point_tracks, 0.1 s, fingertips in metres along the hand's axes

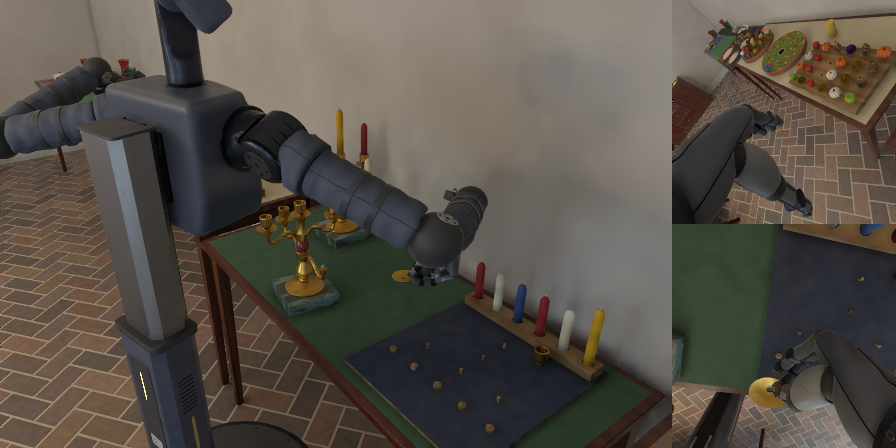R 187 122 1283, -83 52 18, 54 72 44, 0, tips 15 38 124, 23 50 125, 6 50 125, -10 43 56, -22 42 51. L -630 -277 1616, 3 89 45, 19 44 -88, 96, tips 15 12 123, 21 -106 124, 4 -106 125, -13 -107 122, -28 -104 102. Camera 889, -3 -89 -45
0: (458.8, 248.7, 1.261)
1: (412.3, 271.9, 1.278)
2: (416.4, 277.7, 1.287)
3 thumb: (0.015, 0.038, 0.124)
4 index: (0.023, 0.050, 0.125)
5 middle: (0.006, 0.050, 0.125)
6 ring: (-0.010, 0.043, 0.056)
7 little: (-0.022, 0.042, 0.051)
10: (114.7, 89.3, 1.561)
11: (120.1, 135.6, 1.565)
12: (126.1, 124.3, 1.667)
13 thumb: (0.015, 0.012, 0.123)
14 index: (0.021, -0.106, 0.124)
15 middle: (0.004, -0.106, 0.125)
16 ring: (-0.013, -0.107, 0.122)
17 little: (-0.028, -0.104, 0.102)

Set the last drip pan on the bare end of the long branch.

0: (438.1, 237.6, 1.269)
1: (390.9, 257.0, 1.296)
2: (394.9, 263.1, 1.304)
3 thumb: (0.016, 0.047, 0.121)
4 index: (0.022, 0.046, 0.123)
5 middle: (0.005, 0.045, 0.122)
6 ring: (-0.010, 0.043, 0.055)
7 little: (-0.021, 0.041, 0.051)
10: (114.7, 89.3, 1.561)
11: (120.1, 135.6, 1.564)
12: (126.1, 124.3, 1.666)
